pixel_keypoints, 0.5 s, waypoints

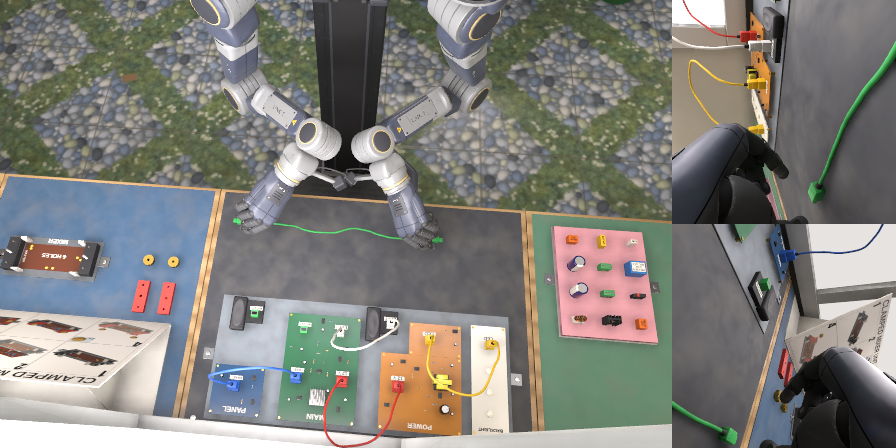R -185 -17 1111, -65 20 73, -25 86 -45, 24, tips 15 20 124, 15 74 125, 6 43 73, -10 40 66, -21 39 60. L 205 19 1127, 75 33 58, 11 -92 38, 24, tips 15 -20 125, 15 -74 125, 6 -44 74, -10 -40 66, -21 -39 59. Base. Camera 1092, -1 -38 -92

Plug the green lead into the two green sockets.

R443468545409470533405501534t501501500i500500500m500501500r500500500l500500500 L556483499594496501593528499t500500500m500500500r500500500l500500500 B500500500
